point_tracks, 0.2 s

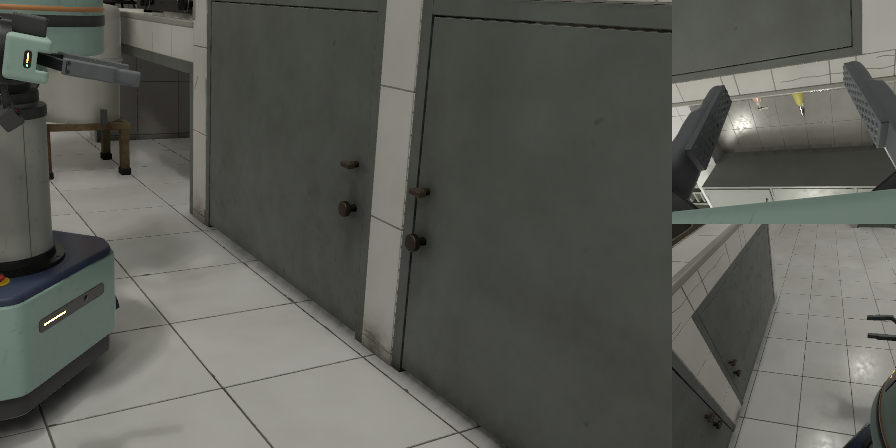R -250 -177 861, 89 10 44, -39 -28 87, 80. Camera 658, 6 -96 -28
0: (11.6, 52.3, 0.808)
1: (128.7, 77.5, 0.817)
2: (116.8, 68.7, 0.904)

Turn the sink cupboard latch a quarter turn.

0: (11.7, 52.7, 0.809)
1: (128.8, 77.8, 0.817)
2: (116.9, 69.0, 0.904)
